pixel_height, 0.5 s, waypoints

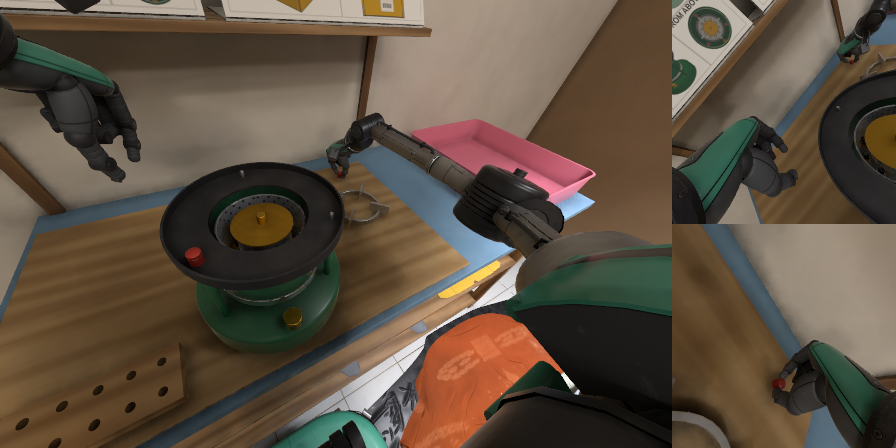R 45 423 662, 17 97 17, -69 0 73, 5, tips 16 33 124, 15 63 125, 6 43 74, -10 40 66, -22 39 60. L -255 175 268, 0 100 -1, 14 -1 -99, 17, tips 15 -25 124, 15 -69 126, 6 -43 74, -10 -40 66, -21 -39 60. Base. Head -29 37. Camera 451, 5 70 71, 100 -8 0

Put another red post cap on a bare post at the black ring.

R339172028500500500495t500508498i501492498m500500497r500500497l501500497 L123160276t500501500i500500500m500500500l500500500 B500500500
